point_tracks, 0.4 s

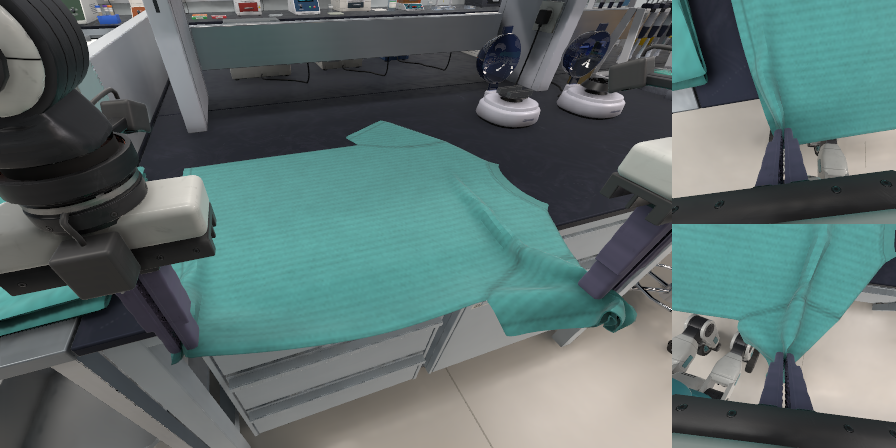R 295 65 324, 1 76 65, 96 -19 21, 4. L -158 114 299, 1 77 64, 96 -19 21, 4. Base. Head -3 41. Camera 1192, 0 -75 -66
0: (682.7, 192.4, 0.246)
1: (591.3, 284.2, 0.322)
2: (608.1, 279.1, 0.327)
10: (126.5, 250.7, 0.223)
11: (193.1, 330.8, 0.302)
12: (168.5, 337.0, 0.297)
base: (0.000, 0.000, 0.000)
head: (-0.049, 0.719)

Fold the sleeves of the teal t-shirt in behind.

0: (671.1, 128.3, 0.247)
1: (585.2, 237.0, 0.320)
2: (602.0, 232.7, 0.325)
10: (125.7, 213.3, 0.232)
11: (189.2, 307.3, 0.304)
12: (164.6, 313.0, 0.299)
head: (-0.048, 0.718)
